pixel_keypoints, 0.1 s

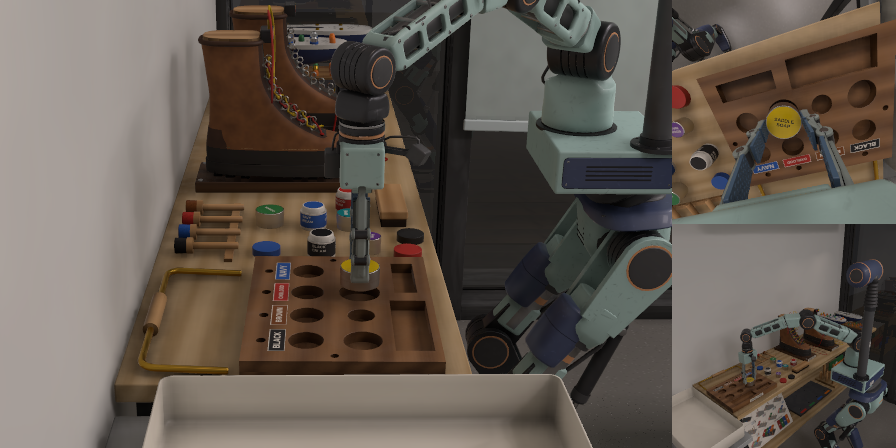R 34 51 1524, -1 93 36, 1 36 -93, 56. Base. Camera 687, 1 -93 -37

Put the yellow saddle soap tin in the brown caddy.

R524438502521542499523569504 B500500500
